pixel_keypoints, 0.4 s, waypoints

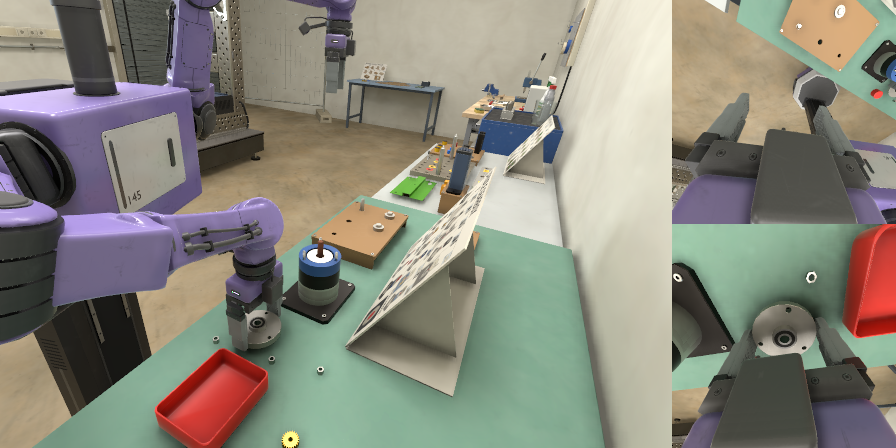R -144 186 638, -7 88 47, -47 38 -80, 85. L -2 -374 942, -7 88 46, -17 45 -88, 94. Base. Camera 488, 7 -88 -46

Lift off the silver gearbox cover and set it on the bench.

R419573505437630498404678511 L501219501 B500500500
